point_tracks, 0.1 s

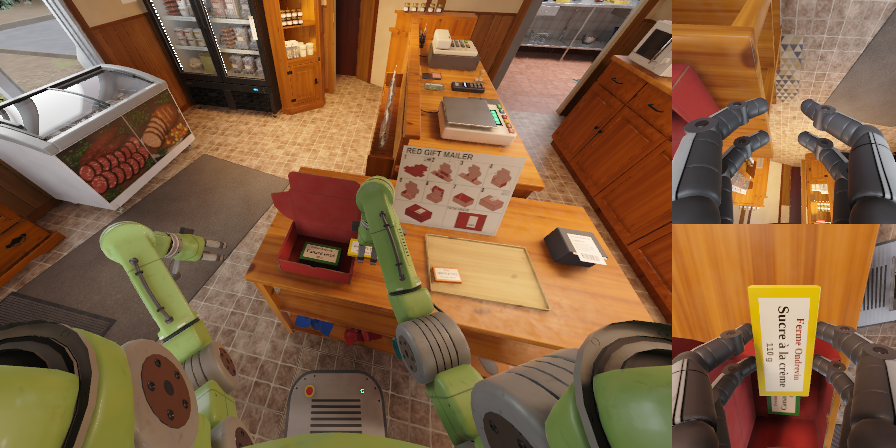R 103 79 708, 6 56 82, -20 82 -54, 52, tips 18 -33 146, 18 35 146, -18 34 146, -18 -34 146. L -380 79 697, 15 17 97, -97 -15 18, 30, tips 18 23 147, 18 -23 147, -18 -23 147, -18 23 147. Base. Head 0 52. Camera 1596, 0 -62 -79
0: (370.4, 227.3, 0.609)
1: (369.0, 238.3, 0.727)
2: (366.1, 258.4, 0.688)
3: (0.018, -0.033, 0.146)
4: (0.018, 0.035, 0.146)
5: (-0.018, 0.034, 0.146)
6: (-0.018, -0.034, 0.146)
10: (181.3, 245.5, 0.580)
11: (205.9, 247.1, 0.701)
12: (219.9, 249.8, 0.692)
13: (0.018, 0.023, 0.147)
14: (0.018, -0.023, 0.147)
15: (-0.018, -0.023, 0.147)
16: (-0.018, 0.023, 0.147)
base: (0.000, 0.000, 0.000)
head: (0.000, 0.902)

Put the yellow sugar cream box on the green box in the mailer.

0: (350.5, 224.9, 0.612)
1: (351.3, 237.3, 0.728)
2: (348.2, 253.2, 0.698)
3: (0.018, -0.025, 0.145)
4: (0.018, 0.022, 0.144)
5: (-0.018, 0.021, 0.144)
6: (-0.018, -0.022, 0.144)
10: (181.2, 245.6, 0.580)
11: (205.9, 247.1, 0.701)
12: (219.8, 249.8, 0.693)
